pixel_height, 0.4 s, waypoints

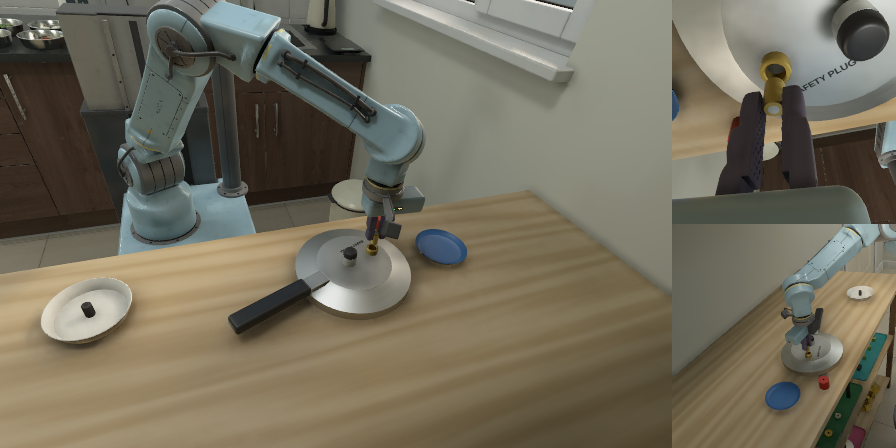R 113 428 515, 0 100 0, -96 0 -28, 13. Camera 509, 6 63 78, 99 -10 0

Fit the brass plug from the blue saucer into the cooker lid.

R370239063500500500487
